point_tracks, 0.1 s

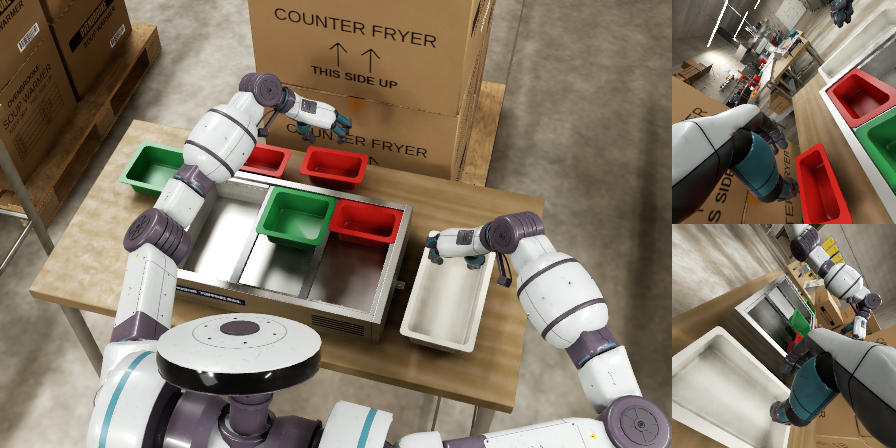R 280 85 1829, 11 34 93, -95 -23 20, 53, tips 21 21 153, 30 95 155, 6 95 154. L -27 -228 2061, 19 37 91, -98 4 19, 54, tips 22 -21 153, 30 -95 154, 6 -96 155. Base. Camera 1678, -2 -62 -78
0: (456.5, 243.3, 1.717)
1: (470.3, 263.4, 1.821)
2: (439.5, 255.7, 1.836)
3: (0.021, 0.021, 0.153)
4: (0.030, 0.095, 0.155)
5: (0.006, 0.095, 0.154)
10: (315.0, 113.9, 1.952)
11: (311.0, 137.2, 2.068)
12: (338.7, 135.4, 2.054)
13: (0.022, -0.021, 0.153)
14: (0.030, -0.095, 0.154)
15: (0.006, -0.096, 0.155)
base: (0.000, 0.000, 0.000)

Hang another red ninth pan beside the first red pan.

0: (456.6, 243.2, 1.716)
1: (470.4, 263.3, 1.821)
2: (439.4, 255.6, 1.836)
5: (0.006, 0.094, 0.154)
10: (321.9, 122.4, 1.995)
11: (314.5, 140.6, 2.114)
12: (341.8, 143.0, 2.102)
13: (0.022, -0.020, 0.153)
14: (0.030, -0.095, 0.155)
